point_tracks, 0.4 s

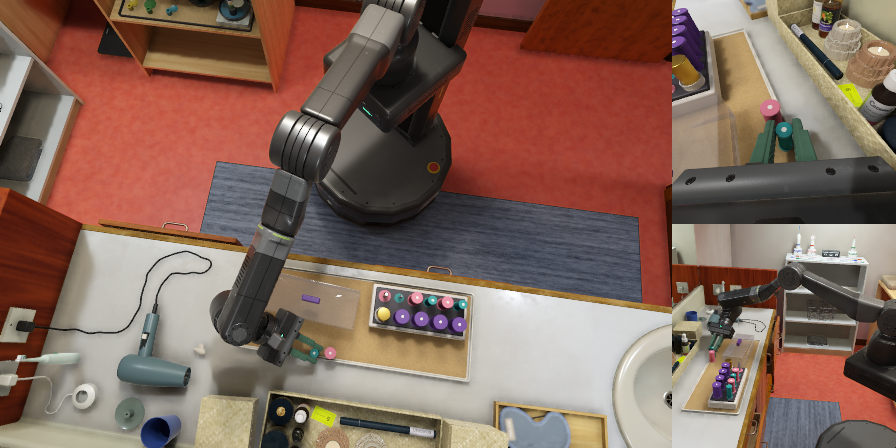R -49 292 980, 74 50 45, -44 87 -24, 19. Camera 1073, 0 -27 -96
0: (270.5, 331.4, 0.925)
1: (317.1, 343.9, 0.984)
2: (309.2, 360.2, 0.975)

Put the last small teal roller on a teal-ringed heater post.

0: (269.4, 331.3, 0.912)
1: (316.3, 344.7, 0.970)
2: (309.2, 359.6, 0.962)
